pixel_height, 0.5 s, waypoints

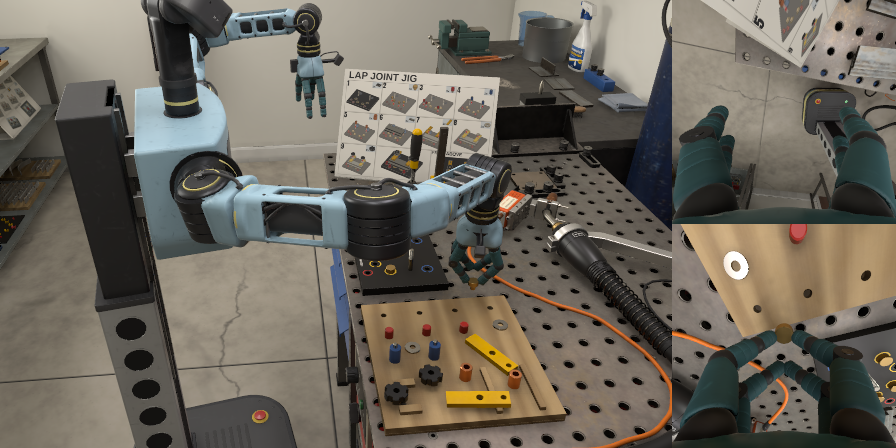R 263 701 946, 3 100 8, -98 1 19, 14, tips 19 -15 131, 19 15 131, -19 6 127, -19 -6 127. L -74 570 1525, 0 100 0, 27 0 -96, 112, tips 19 66 131, 19 -66 131, -19 -66 131, -19 66 131. Base. Camera 777, -1 53 85, 100 1 0

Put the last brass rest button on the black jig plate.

R418248090499410501486t500509497i500486494m500495499r500504498 L310103207500500500500 B500500500
